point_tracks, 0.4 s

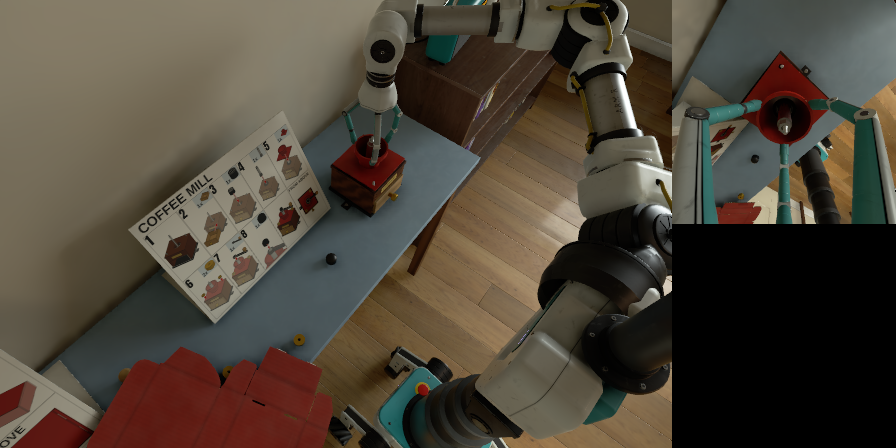R 87 -193 1010, -2 54 84, 88 41 -23, 78, tips 0 -43 198, 39 24 199, -40 23 199. Base. Camera 919, 3 -53 -85
0: (374.7, 109.0, 0.909)
1: (352.2, 139.1, 1.022)
2: (387.5, 153.2, 0.999)
3: (0.000, -0.043, 0.198)
4: (0.039, 0.024, 0.199)
5: (-0.040, 0.023, 0.199)
base: (0.000, 0.000, 0.000)

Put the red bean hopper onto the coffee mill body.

0: (374.4, 111.0, 0.913)
1: (364.1, 145.4, 1.018)
2: (374.7, 150.1, 1.010)
3: (0.000, -0.027, 0.196)
4: (0.016, 0.011, 0.195)
5: (-0.015, 0.012, 0.195)
